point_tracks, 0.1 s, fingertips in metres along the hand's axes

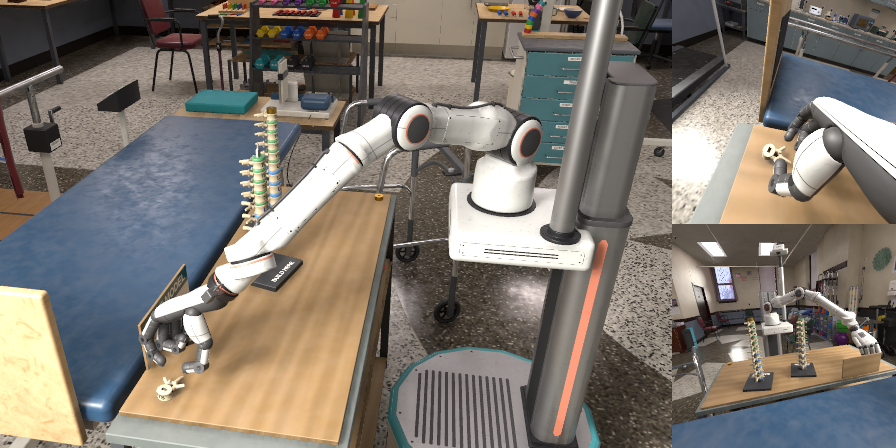R -326 295 1220, -12 98 16, -93 -17 33, 22, tips 24 36 155, 24 98 157, 9 62 105, -14 57 94, -31 55 84. Base. Camera 903, 0 -88 -48
0: (178.3, 312.0, 1.201)
1: (182.3, 371.4, 1.213)
2: (164.7, 366.1, 1.227)
3 thumb: (0.024, 0.036, 0.155)
4 index: (0.024, 0.098, 0.157)
5 middle: (0.009, 0.062, 0.105)
6 ring: (-0.014, 0.057, 0.094)
7 little: (-0.031, 0.055, 0.084)
base: (0.000, 0.000, 0.000)

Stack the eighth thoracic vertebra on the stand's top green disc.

0: (177.1, 313.6, 1.199)
1: (181.1, 373.0, 1.212)
2: (163.6, 367.7, 1.226)
6 ring: (-0.014, 0.057, 0.093)
7 little: (-0.030, 0.056, 0.085)
